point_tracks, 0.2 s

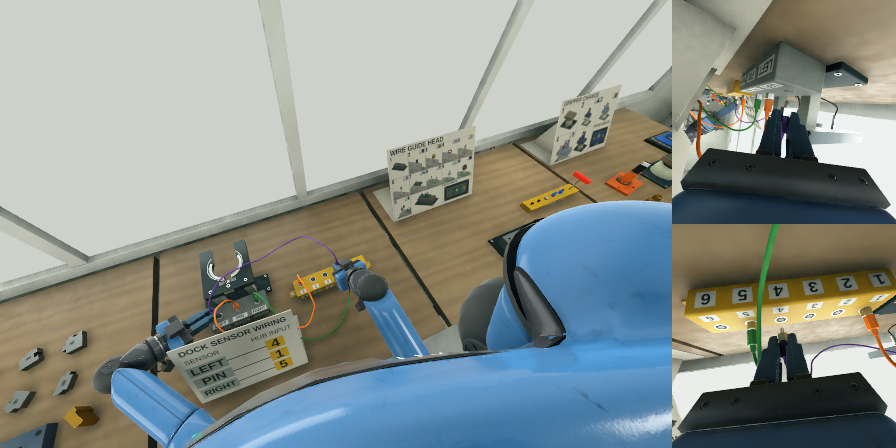R 8 145 800, -37 -8 93, -86 41 -31, 13. L -375 272 711, 58 -32 75, -77 -52 37, 13. Base. Camera 1669, 0 -59 -81
0: (353.1, 276.0, 0.689)
1: (341.6, 263.7, 0.805)
2: (333.3, 268.2, 0.795)
10: (164.9, 341.8, 0.621)
11: (206.4, 310.3, 0.717)
12: (212.8, 317.5, 0.705)
base: (0.000, 0.000, 0.000)

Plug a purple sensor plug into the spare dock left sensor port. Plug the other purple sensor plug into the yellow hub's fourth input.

0: (352.9, 277.1, 0.694)
1: (339.9, 265.6, 0.808)
2: (334.9, 268.4, 0.802)
10: (166.3, 342.3, 0.626)
11: (208.5, 312.2, 0.720)
12: (212.4, 316.6, 0.712)
